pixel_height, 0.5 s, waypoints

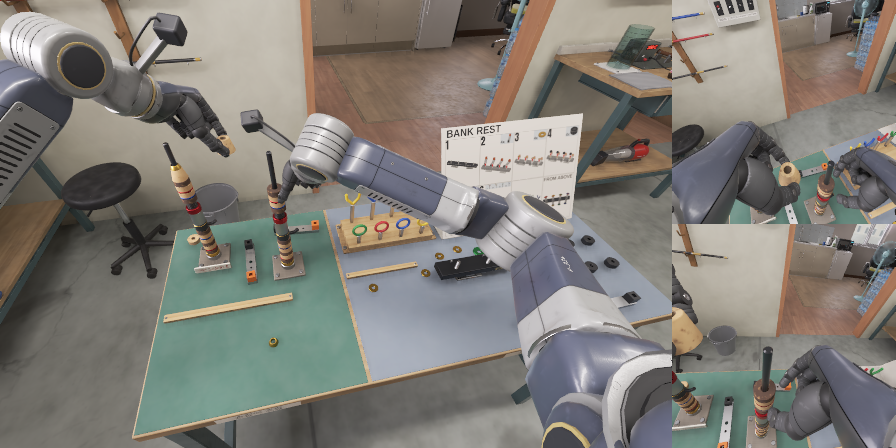R -98 388 481, -45 89 11, 22 0 97, 18, tips 15 22 124, 15 68 126, 7 44 66, -10 42 59, -21 41 53. L -195 278 474, 46 88 9, 20 0 -98, 14, tips 16 -24 124, 15 -63 126, 7 -44 67, -10 -41 59, -22 -41 54. Base. Head -12 45. Camera 650, 0 71 70, 100 0 0

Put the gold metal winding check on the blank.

R290241192500479486509t500495500i500507499m500500508r500500503l501497504 L263138370500500500486t500494499i501505498m500500500r500500500l501501501 B500500500
